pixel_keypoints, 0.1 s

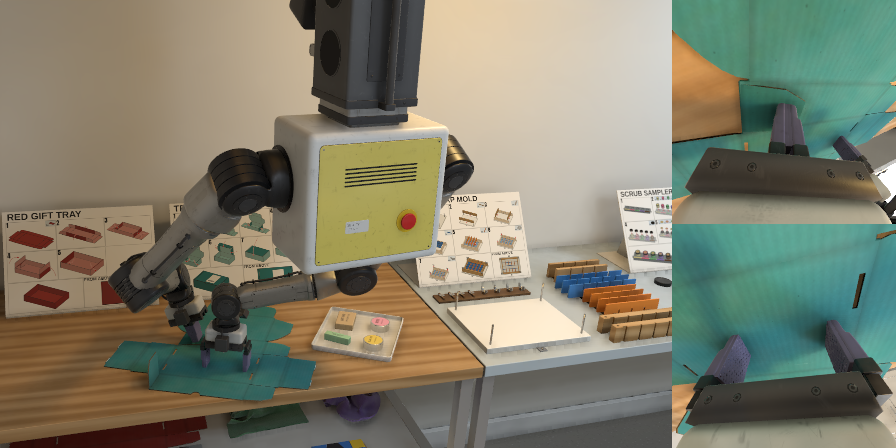R -281 353 1814, -5 94 35, 99 9 -10, 94. L -378 301 1922, 30 91 29, 95 -24 -21, 0. Base. Camera 985, 5 -94 -34

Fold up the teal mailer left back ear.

R391647502370705502413713502 L344608500366664500356667501 B500500500
